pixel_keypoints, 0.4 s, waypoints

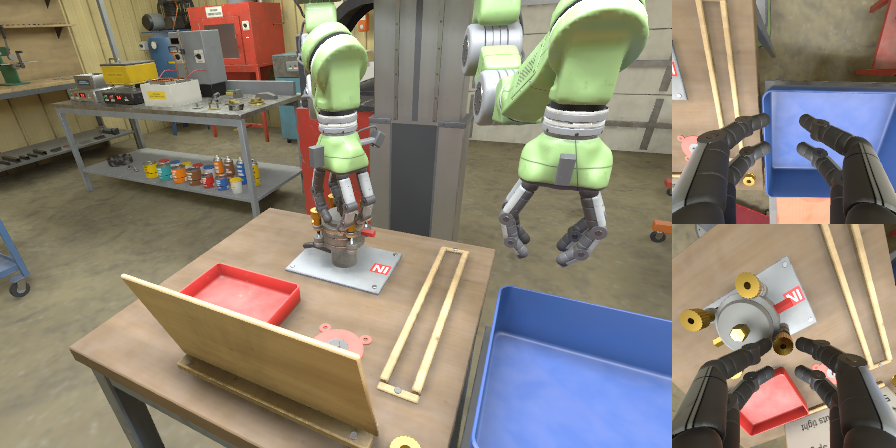R 12 -12 648, 6 88 47, 59 35 -73, 25, tips 18 -21 146, 18 21 146, -18 20 147, -18 -20 146. L 273 28 492, 5 88 47, 89 17 -42, 32, tips 18 24 146, 18 -24 146, -18 -24 146, -18 24 146. Base. Camera 1251, -5 -88 -47

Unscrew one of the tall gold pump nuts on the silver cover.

R500385519504476518503492516t500500500i500501500m500499500r500500500 L726401500727537500683526500i500500500m500500500r500500500 B500500500
